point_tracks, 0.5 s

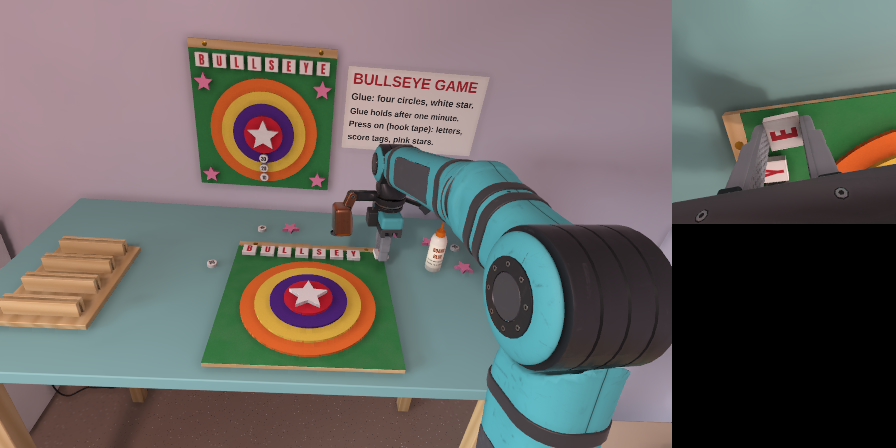R 108 65 976, -7 86 51, 11 51 -85, 31. Camera 600, 8 -85 -52
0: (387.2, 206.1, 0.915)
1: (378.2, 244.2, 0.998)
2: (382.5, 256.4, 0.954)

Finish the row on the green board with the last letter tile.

0: (375.7, 210.9, 0.944)
1: (368.8, 250.8, 1.014)
2: (369.6, 255.6, 0.997)
